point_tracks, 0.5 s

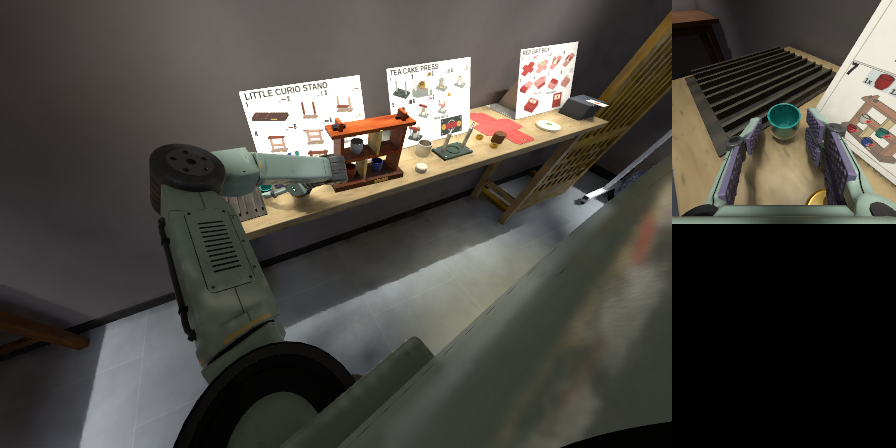R -213 -118 748, -85 12 52, 28 -73 63, 56. Base. Camera 1327, 0 -65 -76
0: (298.5, 179.7, 0.686)
1: (265.7, 195.0, 0.724)
2: (276.2, 180.8, 0.772)
base: (0.000, 0.000, 0.000)

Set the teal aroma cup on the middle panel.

0: (297.1, 180.2, 0.689)
1: (264.5, 195.3, 0.728)
2: (275.0, 181.1, 0.775)
